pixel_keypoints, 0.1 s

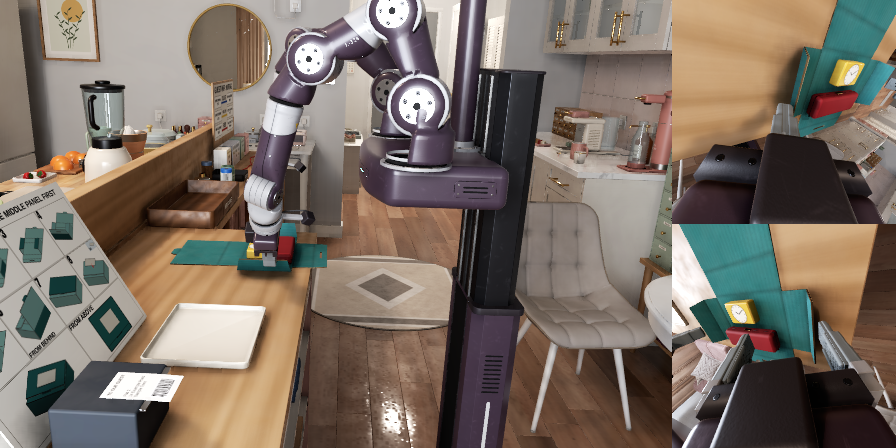R -189 -30 1564, -3 98 -18, -2 18 98, 94. L -150 82 1282, -4 66 75, 2 -75 66, 0. Base. Camera 498, 4 -96 -28

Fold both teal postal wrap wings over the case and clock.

R434433502428488500432501499 L431515512434558513433569513 B500500500
